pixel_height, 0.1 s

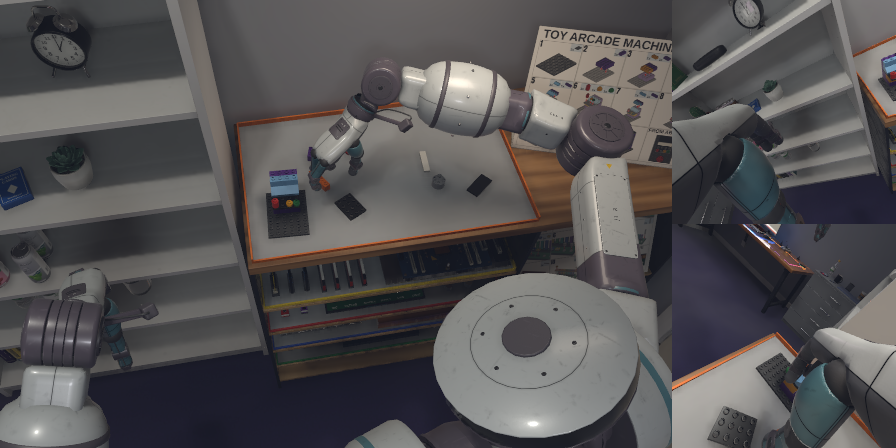R -6 1077 838, -4 100 0, -86 -4 -51, 49, tips 21 9 153, 22 102 152, 9 55 92. L -370 908 406, 0 100 0, 47 0 -88, 119, tips 21 14 152, 30 -130 154, 6 -130 154. Camera 1183, 0 83 55, 100 0 0

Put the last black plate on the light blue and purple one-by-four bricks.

R345183090499489499487t502511488i503491484m500500500 L110322274500500500500
